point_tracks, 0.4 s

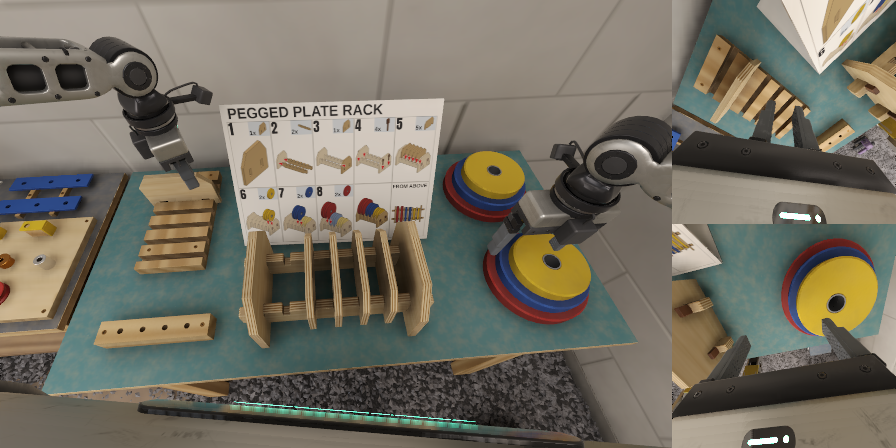R 324 35 501, 0 56 83, 100 -6 4, 100. L -281 -90 564, 0 56 83, 52 70 -48, 25. Base. Head 4 56. Camera 593, 0 -56 -83
0: (572.8, 199.8, 0.401)
1: (491.0, 246.1, 0.498)
2: (559.5, 241.4, 0.503)
10: (156.7, 123.1, 0.464)
11: (191.7, 183.3, 0.553)
12: (185.0, 168.6, 0.574)
base: (0.000, 0.000, 0.000)
head: (0.069, 0.979)

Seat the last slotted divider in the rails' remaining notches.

0: (572.8, 199.8, 0.401)
1: (491.0, 246.1, 0.498)
2: (559.5, 241.3, 0.504)
10: (138.9, 120.3, 0.509)
11: (170.2, 177.2, 0.597)
12: (171.3, 161.9, 0.621)
head: (0.069, 0.977)
